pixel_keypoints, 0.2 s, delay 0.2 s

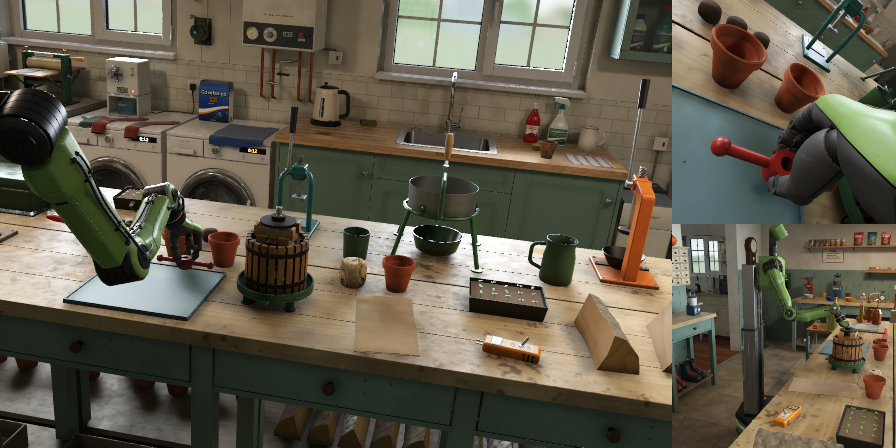R -394 93 1753, -5 95 32, 44 -26 86, 23, tips 15 27 124, 24 65 125, 6 67 126, -10 41 57. Base. Camera 766, 7 -94 -33

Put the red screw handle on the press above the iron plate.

R370432490365502489374498481t502525491i498486496m500484494r500500499 B500500500
